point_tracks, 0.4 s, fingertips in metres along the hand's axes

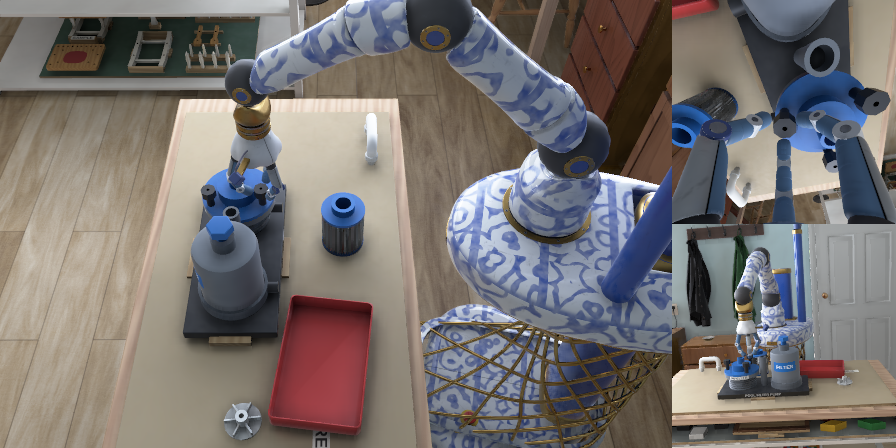R -144 -72 1220, -1 62 78, -69 -57 45, 33, tips 0 -25 146, 21 12 147, -22 12 146. Base. Camera 1874, 0 -62 -78
0: (254.5, 140.5, 1.126)
1: (269.1, 193.4, 1.208)
2: (251.5, 178.3, 1.232)
3 thumb: (0.000, -0.025, 0.146)
4 index: (0.021, 0.012, 0.147)
5 middle: (-0.022, 0.012, 0.146)
base: (0.000, 0.000, 0.000)

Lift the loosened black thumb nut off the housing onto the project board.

0: (254.2, 140.9, 1.126)
1: (256.6, 196.2, 1.204)
2: (263.2, 175.8, 1.237)
3 thumb: (0.000, -0.024, 0.146)
5 middle: (-0.021, 0.013, 0.147)
